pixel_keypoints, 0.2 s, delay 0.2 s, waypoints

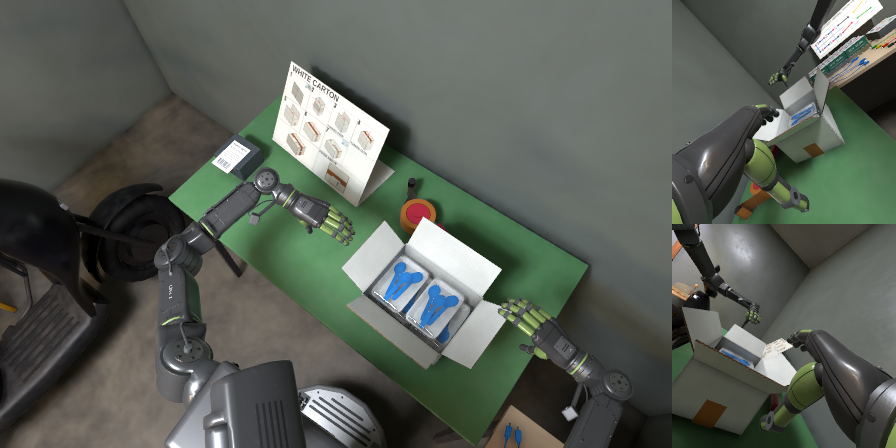R 417 248 1073, -50 -15 85, -51 -74 -43, 96, tips 15 -21 118, 21 115 119, 4 116 120, -13 116 116, -28 113 96. L -20 35 1228, 49 59 64, -70 -17 69, 96, tips 15 25 115, 21 -120 116, 4 -120 117, -12 -120 114, -27 -114 95. Base. Camera 1311, -7 -46 -89

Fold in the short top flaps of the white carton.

R721683500t500499500i500500500r500499500l500500500 L459488568473525555499529553t500500500i500500500m500500500r500501501l499497497 B500500500
